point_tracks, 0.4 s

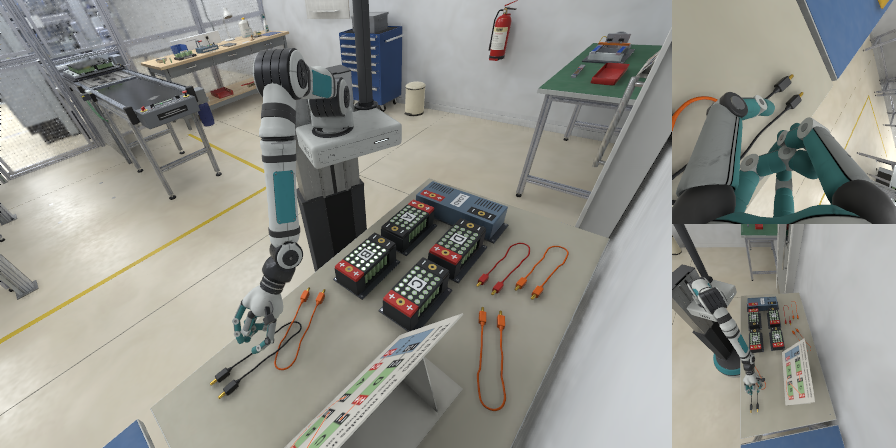R -225 299 804, -40 91 10, -74 -39 55, 25, tips 0 -32 146, -14 5 113, 9 13 147, -9 12 147, 21 7 89. Base. Camera 805, -12 -76 -64
0: (265.0, 298.1, 0.792)
1: (252.5, 344.8, 0.792)
2: (242.1, 334.4, 0.817)
3: (0.000, -0.032, 0.146)
4: (-0.014, 0.005, 0.113)
5: (0.009, 0.013, 0.147)
6: (-0.009, 0.012, 0.147)
7: (0.021, 0.007, 0.089)
base: (0.000, 0.000, 0.000)

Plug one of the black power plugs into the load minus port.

0: (265.5, 303.1, 0.795)
1: (251.9, 349.3, 0.795)
2: (242.6, 338.3, 0.822)
4: (-0.019, 0.007, 0.104)
5: (0.010, 0.013, 0.147)
6: (-0.008, 0.012, 0.147)
7: (0.020, 0.007, 0.094)
